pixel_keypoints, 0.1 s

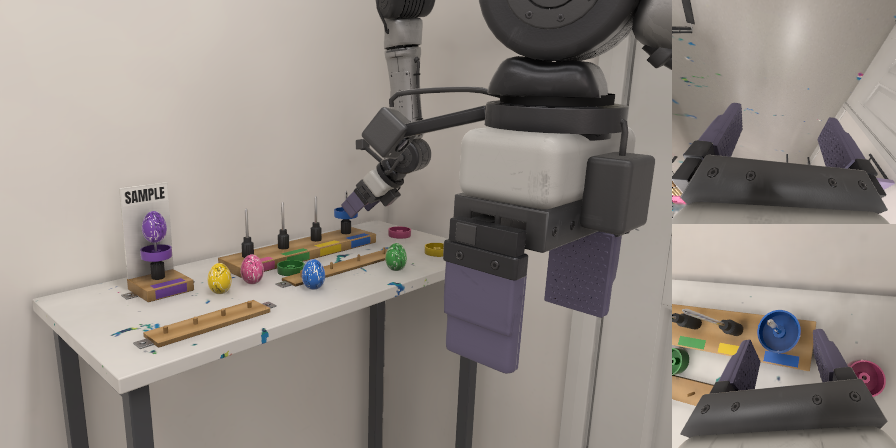R 51 -43 1380, -61 59 53, 52 -20 83, 67. L 113 50 345, -1 97 25, 73 -16 66, 94. Base. Camera 396, 0 -97 -25

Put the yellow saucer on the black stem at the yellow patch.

R572418479529474490552466484 L717308500 B500500500
